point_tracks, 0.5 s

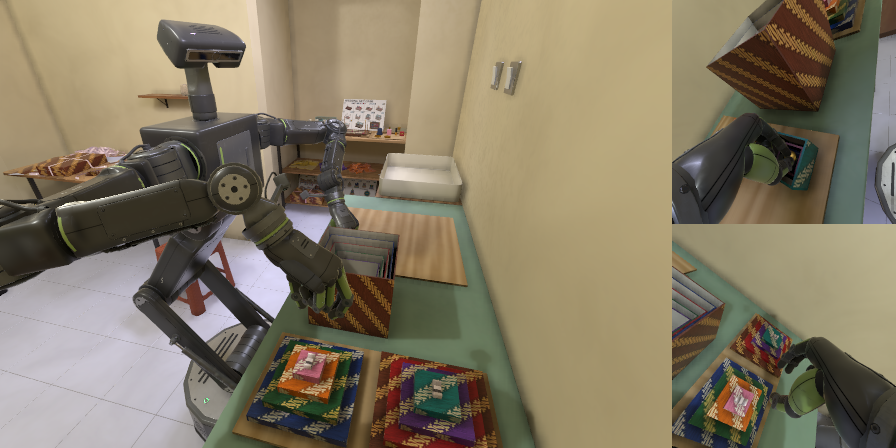R -29 130 485, -1 88 48, 97 13 -22, 38, tips 15 20 124, 24 74 126, 6 73 125, -10 40 66, -22 39 60. L 15 74 999, -2 89 45, -52 -39 76, 0, tips 15 -39 123, 17 -52 123, 7 -44 70, -10 -40 62, -21 -40 55. Base. Camera 581, 0 -88 -47
0: (315.3, 240.2, 0.428)
1: (300.2, 300.4, 0.491)
2: (334.5, 307.0, 0.478)
3: (0.015, 0.020, 0.124)
4: (0.024, 0.074, 0.126)
5: (0.006, 0.073, 0.125)
6: (-0.010, 0.040, 0.066)
7: (-0.022, 0.039, 0.060)
10: (340.6, 212.6, 0.945)
11: (337.9, 244.1, 1.006)
12: (341.1, 246.8, 0.991)
13: (0.015, -0.039, 0.123)
14: (0.017, -0.052, 0.123)
15: (0.007, -0.044, 0.070)
16: (-0.010, -0.040, 0.062)
17: (-0.021, -0.040, 0.055)
base: (0.000, 0.000, 0.000)

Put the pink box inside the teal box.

0: (315.5, 240.4, 0.428)
1: (300.4, 300.6, 0.491)
2: (334.6, 307.2, 0.478)
3: (0.015, 0.021, 0.124)
4: (0.024, 0.074, 0.125)
6: (-0.010, 0.041, 0.066)
7: (-0.021, 0.039, 0.060)
10: (340.6, 212.7, 0.945)
11: (337.5, 243.8, 1.009)
12: (341.6, 247.3, 0.989)
13: (0.014, -0.032, 0.124)
14: (0.015, -0.062, 0.126)
15: (0.007, -0.044, 0.073)
16: (-0.010, -0.040, 0.066)
17: (-0.021, -0.039, 0.059)
